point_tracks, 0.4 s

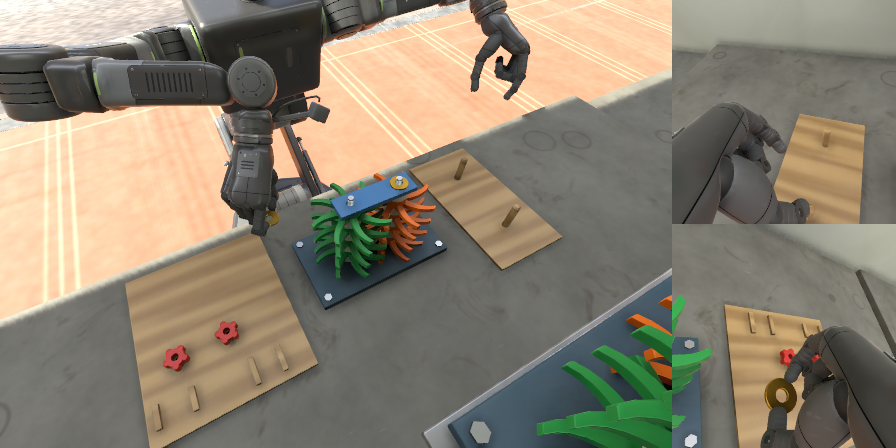R -120 -6 590, 1 60 80, -14 79 -59, 16, tips 18 25 107, 17 66 108, 6 45 63, -10 43 56, -22 42 51. L 323 -279 691, -22 88 43, -89 -36 28, 33, tips 15 -14 124, 15 -80 125, 7 -43 74, -10 -40 66, -21 -39 60. Base. Camera 626, -1 -60 -80
0: (252.9, 170.1, 0.494)
1: (269.8, 211.5, 0.600)
2: (264.4, 227.6, 0.579)
3: (0.018, 0.025, 0.107)
4: (0.017, 0.066, 0.108)
5: (0.006, 0.045, 0.063)
6: (-0.010, 0.043, 0.056)
7: (-0.022, 0.042, 0.051)
10: (517.5, 22.2, 0.639)
11: (478.4, 85.0, 0.698)
12: (504.4, 91.2, 0.683)
13: (0.015, -0.014, 0.124)
14: (0.015, -0.080, 0.125)
15: (0.007, -0.043, 0.074)
16: (-0.010, -0.040, 0.066)
17: (-0.021, -0.039, 0.060)
base: (0.000, 0.000, 0.000)

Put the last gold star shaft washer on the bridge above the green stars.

0: (309.9, 137.4, 0.469)
1: (316.3, 190.0, 0.571)
2: (314.2, 199.0, 0.559)
3: (0.018, 0.034, 0.103)
4: (0.019, 0.054, 0.103)
5: (0.006, 0.045, 0.062)
6: (-0.010, 0.044, 0.056)
10: (517.4, 22.6, 0.640)
11: (478.2, 85.3, 0.699)
12: (504.3, 91.6, 0.684)
